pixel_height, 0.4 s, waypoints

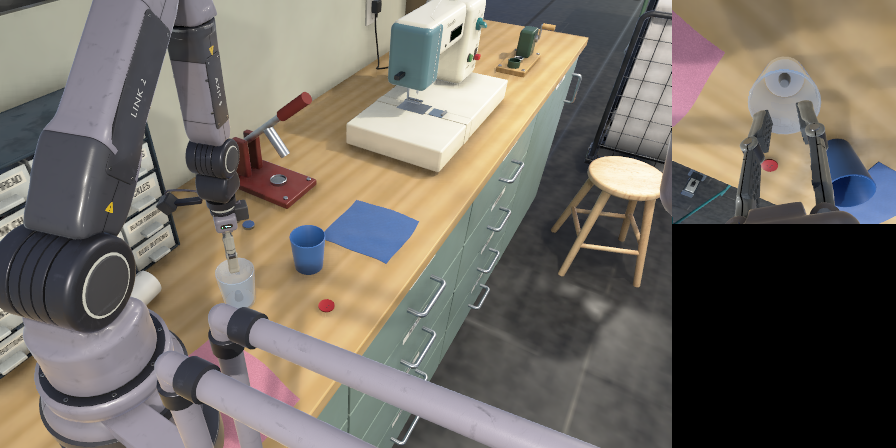R -180 577 619, 0 100 0, -31 0 95, 23. Camera 684, 0 63 78, 100 0 0

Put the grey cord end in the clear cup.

R226228168500499500552
